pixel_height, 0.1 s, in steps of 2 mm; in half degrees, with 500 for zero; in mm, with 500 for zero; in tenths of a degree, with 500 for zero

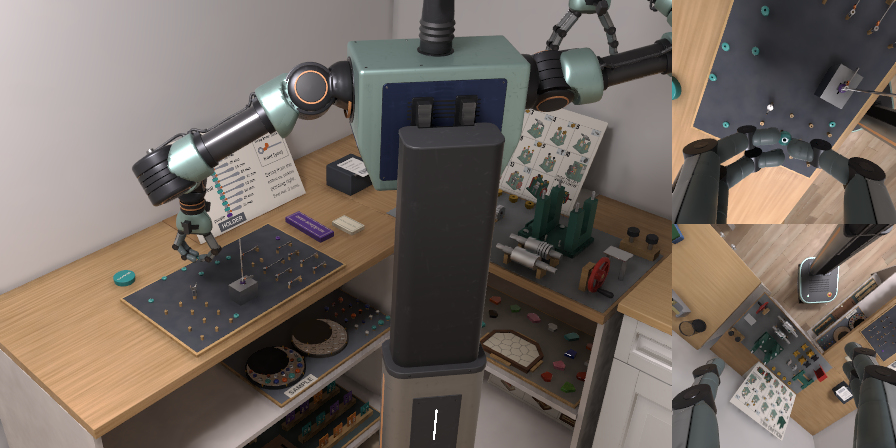R 552 595 1713, 0 100 0, -99 0 -12, 126, tips 0 -75 146, 12 74 147, -12 74 147. L -339 1104 1622, 0 100 0, 95 0 -32, 4, tips 0 12 129, 12 -11 130, -12 -6 129. Base. Camera 2066, 0 52 85, 100 0 0

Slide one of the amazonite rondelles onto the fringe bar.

R581049736500500500500 L207240500500500499497t500498499i500502499m500500500 B500500500
